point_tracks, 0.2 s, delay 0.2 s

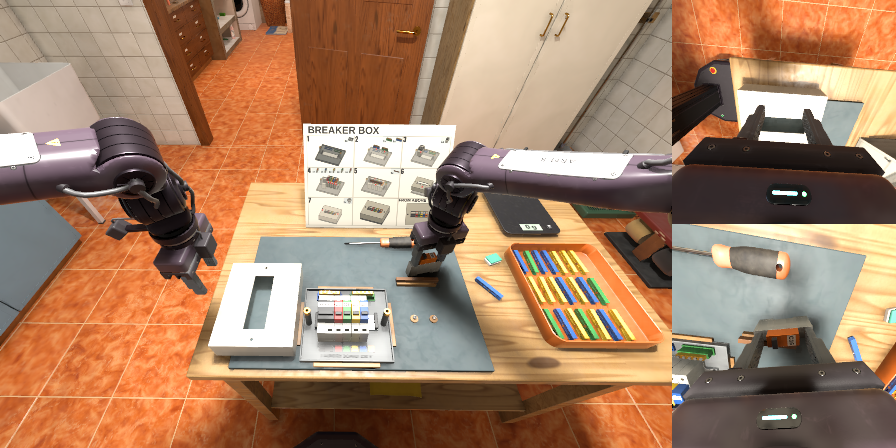R 230 86 697, 0 67 74, 98 -16 14, 60. L -258 100 553, 0 67 74, 2 -74 67, 54. Base. Camera 650, 0 -67 -74
0: (440.8, 225.3, 0.608)
1: (412.3, 260.2, 0.692)
2: (442.1, 254.6, 0.703)
10: (179.3, 234.8, 0.464)
11: (210.5, 258.2, 0.578)
12: (197.9, 290.6, 0.528)
base: (0.000, 0.000, 0.000)

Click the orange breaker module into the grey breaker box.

0: (440.6, 225.0, 0.609)
1: (419.7, 258.7, 0.694)
2: (434.6, 255.8, 0.700)
10: (179.4, 234.7, 0.464)
11: (210.6, 258.2, 0.578)
12: (198.0, 290.5, 0.528)
